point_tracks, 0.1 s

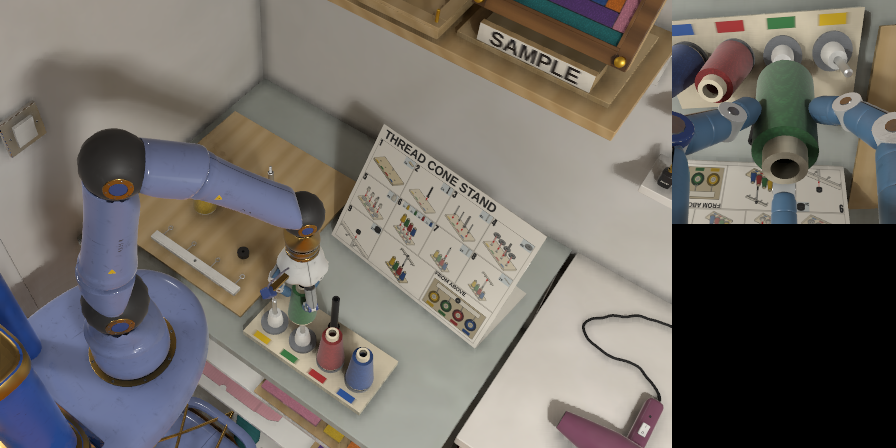R -63 132 1429, -4 59 81, -34 -77 54, 39, tips 0 -26 146, 24 14 146, -25 14 146. Base. Camera 1439, 4 -59 -80
0: (301.6, 257.6, 1.332)
1: (306.6, 305.5, 1.413)
2: (296.7, 280.1, 1.445)
3: (0.000, -0.026, 0.146)
4: (0.024, 0.014, 0.146)
5: (-0.025, 0.014, 0.146)
base: (0.000, 0.000, 0.000)

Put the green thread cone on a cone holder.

0: (301.5, 258.6, 1.333)
1: (305.3, 303.2, 1.417)
2: (297.9, 284.3, 1.441)
3: (0.000, -0.017, 0.143)
4: (0.012, 0.007, 0.141)
5: (-0.014, 0.008, 0.141)
